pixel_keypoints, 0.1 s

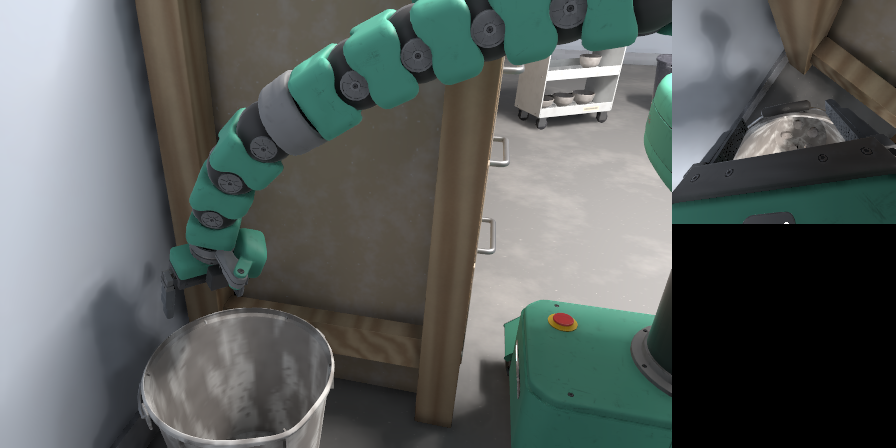R -215 122 885, -24 71 66, 82 -22 53, 110. Camera 827, 0 -88 -48

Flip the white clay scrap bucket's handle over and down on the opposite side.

R375542506
